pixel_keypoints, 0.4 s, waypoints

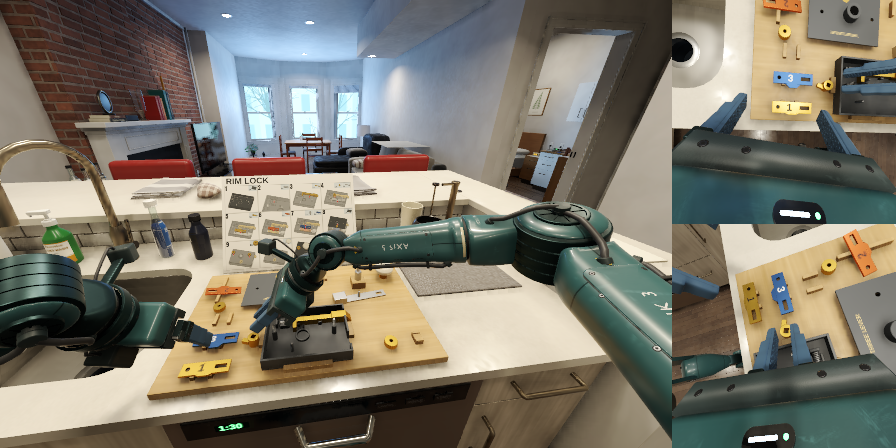R -148 187 467, -67 69 28, -5 -41 91, 18. L -261 181 382, 2 56 83, 100 0 -2, 98. Base. Camera 1359, 0 -91 -41

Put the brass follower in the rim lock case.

R461585499420658491425629510 L277643500
